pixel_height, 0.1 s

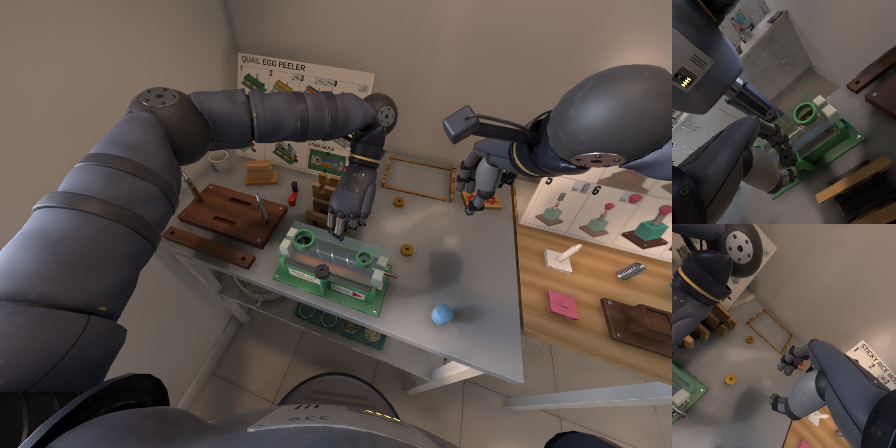R 221 301 290, 1 100 -1, 19 0 98, 36, tips 15 21 124, 24 73 125, 7 72 125, -10 40 66, -21 39 59. L 14 425 324, 0 100 0, 40 0 92, 24, tips 15 -26 124, 24 -65 126, 7 -65 127, -10 -43 56, -22 -42 51. Base. Head 6 52. Camera 542, 0 79 61, 100 0 0

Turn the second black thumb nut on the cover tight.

R468195241500500500501t500500500i500500500m500500500r500500500l500500500 L341224117500450500511t500504500i500494500m500493499r500501503l500501502 B500500500
